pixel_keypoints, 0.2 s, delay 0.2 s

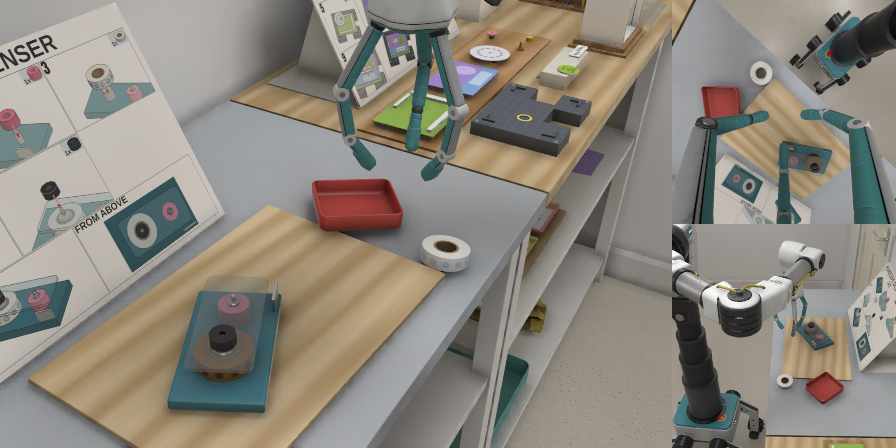R 70 -71 824, -1 83 56, -34 52 -78, 56, tips 0 -32 200, 30 18 200, -30 18 200. Camera 592, 2 -83 -56

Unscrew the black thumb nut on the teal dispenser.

R489292444496434448478486450t500501500i497498499m503498499
